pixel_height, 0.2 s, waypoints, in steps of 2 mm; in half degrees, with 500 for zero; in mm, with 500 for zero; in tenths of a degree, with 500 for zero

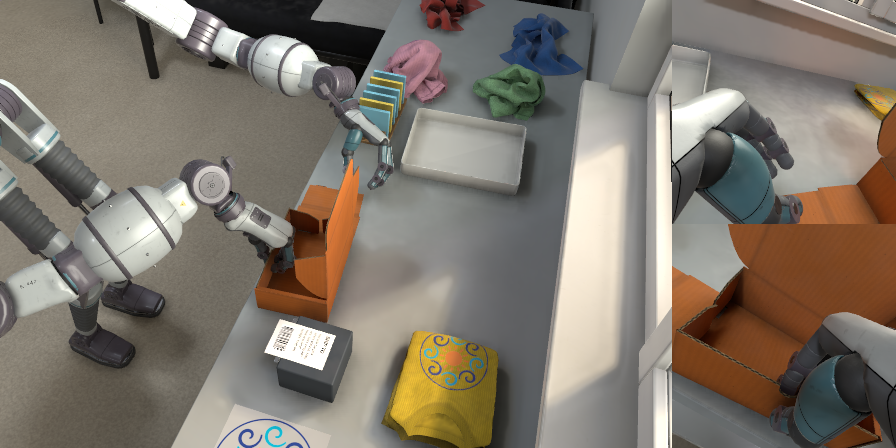R -132 1062 827, 0 100 0, 95 0 -30, 0, tips 22 46 152, 30 63 153, 7 64 154. L 63 1050 1061, -19 66 -73, -97 1 25, 31, tips 21 -32 153, 30 -83 155, 6 -83 154. Base. Camera 1830, 0 75 66, 100 0 0

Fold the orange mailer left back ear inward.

R273260384506500499501t502519493i499492497m500490495 L358171387501500500501t500500500i500500499m500500500 B500500500
